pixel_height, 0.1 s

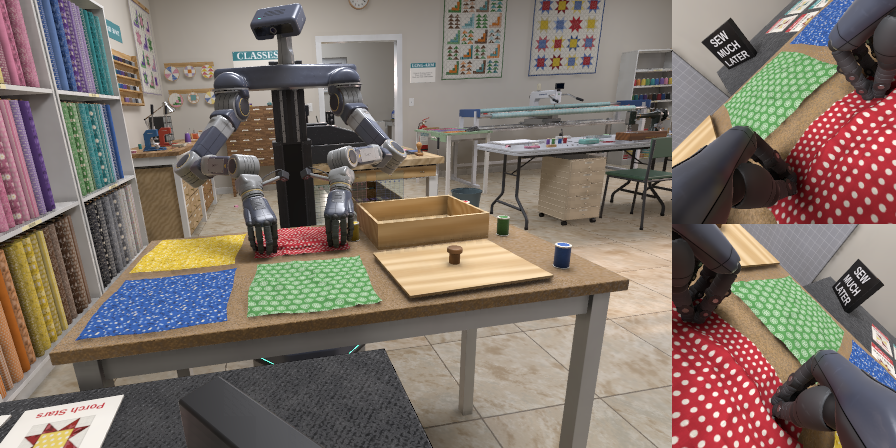R -189 344 989, 5 100 1, 41 -1 -91, 0, tips 15 43 125, 21 53 126, 4 59 126, -12 47 122, -27 49 109. L -26 343 1015, -5 100 0, 10 1 99, 0, tips 15 -42 126, 21 -51 126, 4 -58 126, -12 -47 122, -28 -49 110. Base. Camera 360, -1 28 96, 100 5 0

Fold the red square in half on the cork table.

R270248013501500500500t504530485i497481492m500488496r500499500l500499500 L332241014500500500500t503477489i498513494m500509496r500500500l500499500
